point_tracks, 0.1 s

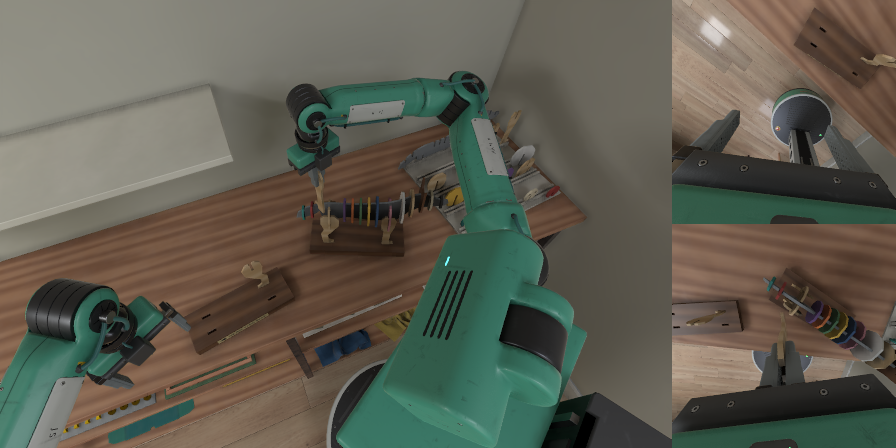R -44 -107 842, 4 55 83, 78 -54 31, 5. L -312 222 604, 5 55 83, 62 -67 41, 110. Base. Camera 994, -4 -55 -83
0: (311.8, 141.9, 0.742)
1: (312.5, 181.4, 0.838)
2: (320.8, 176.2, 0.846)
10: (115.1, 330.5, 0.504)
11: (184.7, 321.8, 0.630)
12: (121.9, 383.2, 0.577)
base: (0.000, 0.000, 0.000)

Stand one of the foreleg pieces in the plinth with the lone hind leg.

0: (290.2, 153.3, 0.725)
1: (294.8, 192.1, 0.822)
2: (300.8, 187.1, 0.829)
10: (115.0, 330.6, 0.504)
11: (184.6, 321.8, 0.630)
12: (122.0, 383.2, 0.577)
